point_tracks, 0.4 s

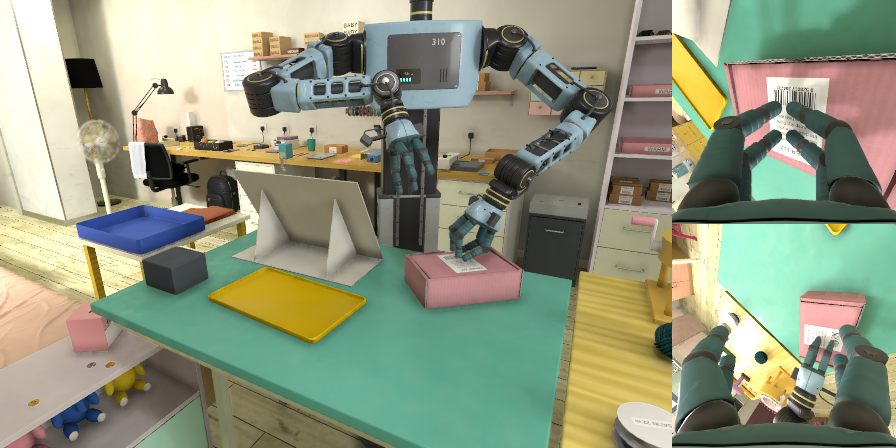R 171 -97 910, 25 96 -15, -6 17 98, 112, tips 18 -66 131, 19 66 131, -19 66 131, -19 -66 131. L 303 65 1006, -48 83 28, 88 41 25, 4, tips 18 10 131, 19 -10 131, -19 -10 131, -19 10 131. Base. Camera 493, -3 -95 -32
0: (397.8, 128.7, 0.928)
1: (420.4, 170.2, 0.845)
2: (405.5, 186.7, 0.975)
3: (0.018, -0.066, 0.131)
4: (0.019, 0.066, 0.131)
5: (-0.019, 0.066, 0.131)
6: (-0.019, -0.066, 0.131)
10: (488.0, 208.2, 0.972)
11: (463.4, 251.7, 1.009)
12: (455.6, 247.9, 1.003)
13: (0.018, 0.010, 0.131)
14: (0.019, -0.010, 0.131)
15: (-0.019, -0.010, 0.131)
16: (-0.019, 0.010, 0.131)
base: (0.000, 0.000, 0.000)

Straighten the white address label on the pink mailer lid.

0: (398.0, 128.7, 0.929)
1: (420.6, 170.1, 0.846)
2: (405.7, 186.6, 0.975)
4: (0.019, 0.067, 0.131)
10: (487.3, 215.2, 0.979)
11: (462.8, 258.1, 1.016)
12: (455.2, 254.3, 1.010)
13: (0.019, 0.010, 0.131)
